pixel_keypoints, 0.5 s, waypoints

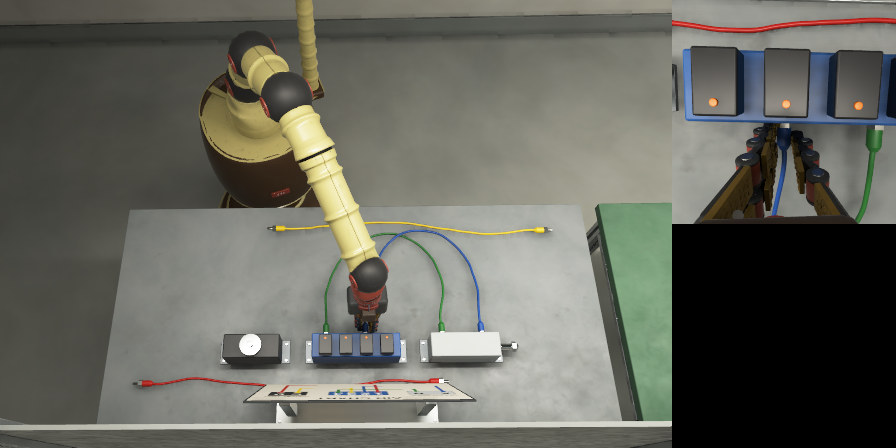R 75 256 1522, 2 53 85, -100 7 -2, 15. Base. Camera 1546, -2 -42 -91

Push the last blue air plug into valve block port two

R529619500537647500518650500 B500500500
